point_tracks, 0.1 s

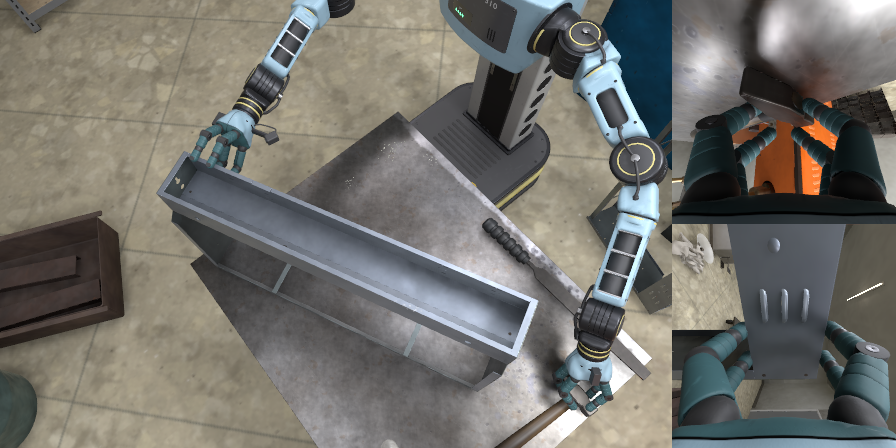R -248 -107 1069, -43 85 -31, -10 -38 -92, 73, tips 19 -42 131, 19 47 131, -19 47 131, -19 -42 131. L 518 373 1144, 3 86 50, 99 3 -12, 35, tips 18 26 131, 19 -26 131, -19 -16 129, -19 16 129. Camera 1276, -10 -38 -92
0: (239.9, 121.6, 1.105)
1: (217.3, 179.8, 1.111)
2: (203.0, 157.7, 1.026)
3: (0.019, -0.042, 0.131)
4: (0.019, 0.047, 0.131)
5: (-0.019, 0.047, 0.131)
6: (-0.019, -0.042, 0.131)
10: (589.9, 356.4, 1.084)
11: (591.9, 398.9, 1.141)
12: (564.8, 397.0, 1.148)
13: (0.018, 0.026, 0.131)
14: (0.019, -0.026, 0.131)
15: (-0.019, -0.016, 0.129)
16: (-0.019, 0.016, 0.129)

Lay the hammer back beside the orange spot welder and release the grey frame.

0: (240.1, 122.1, 1.108)
1: (216.9, 178.7, 1.107)
2: (204.8, 160.4, 1.036)
3: (0.019, -0.029, 0.130)
4: (0.019, 0.018, 0.129)
5: (-0.019, 0.019, 0.129)
6: (-0.019, -0.022, 0.129)
10: (592.2, 356.7, 1.084)
11: (588.0, 399.6, 1.141)
12: (568.3, 396.9, 1.147)
13: (0.018, 0.022, 0.130)
14: (0.019, -0.020, 0.130)
15: (-0.019, -0.020, 0.131)
16: (-0.019, 0.020, 0.131)
